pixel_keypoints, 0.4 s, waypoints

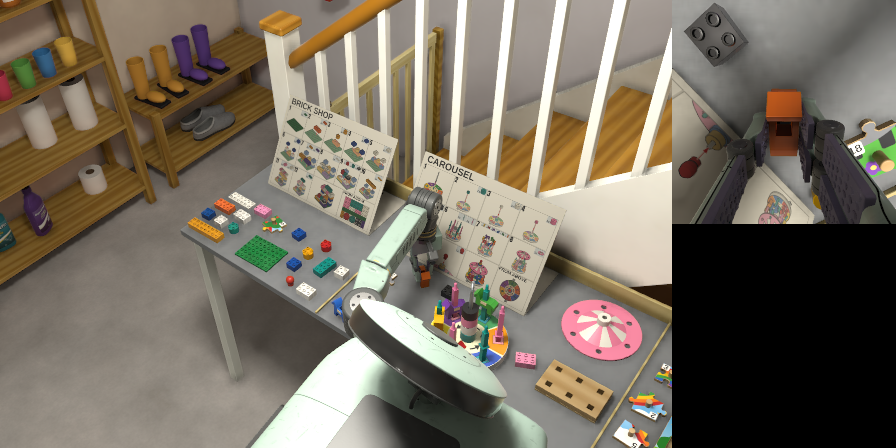R 238 129 1927, 6 74 67, -97 20 -12, 23. Base. Camera 1448, -6 -74 -67

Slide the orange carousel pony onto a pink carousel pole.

R594499462598544467588554462 B500500500
